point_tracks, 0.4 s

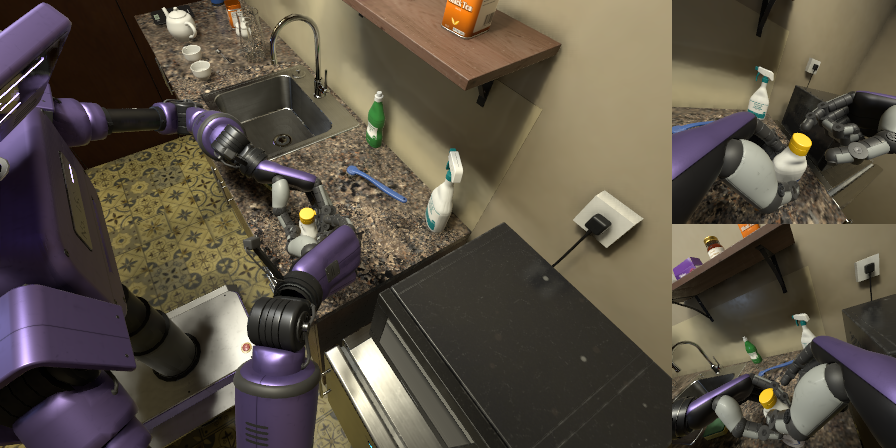R -57 6 877, -32 -30 90, 92 -31 23, 37, tips 26 38 217, 27 127 220, 11 76 130, -17 71 116, -37 68 105. L -74 28 987, 24 97 3, -96 24 -17, 38, tips 27 -47 217, 36 -112 219, 7 -112 219, -22 -110 213, -48 -112 191. Camera 938, 0 -58 -81
0: (326.6, 242.2, 0.770)
1: (301.6, 229.0, 0.871)
2: (322.8, 221.9, 0.884)
3: (0.026, 0.038, 0.217)
4: (0.027, 0.127, 0.220)
5: (0.011, 0.076, 0.130)
6: (-0.017, 0.071, 0.116)
7: (-0.037, 0.068, 0.105)
10: (298.6, 191.9, 0.983)
11: (298.9, 235.5, 0.982)
12: (318.9, 230.4, 0.992)
13: (0.027, -0.047, 0.217)
14: (0.036, -0.112, 0.219)
15: (0.007, -0.112, 0.219)
16: (-0.022, -0.110, 0.213)
17: (-0.048, -0.112, 0.191)

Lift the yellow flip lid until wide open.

0: (321.5, 234.9, 0.797)
1: (300.6, 221.9, 0.900)
2: (315.6, 217.0, 0.910)
3: (0.026, 0.045, 0.218)
4: (0.027, 0.120, 0.220)
6: (-0.017, 0.070, 0.116)
7: (-0.036, 0.068, 0.105)
10: (298.5, 191.5, 0.983)
11: (301.3, 234.5, 0.983)
12: (316.3, 230.7, 0.990)
13: (0.028, -0.080, 0.207)
14: (0.036, -0.092, 0.213)
15: (0.007, -0.102, 0.216)
16: (-0.022, -0.105, 0.211)
17: (-0.048, -0.111, 0.191)
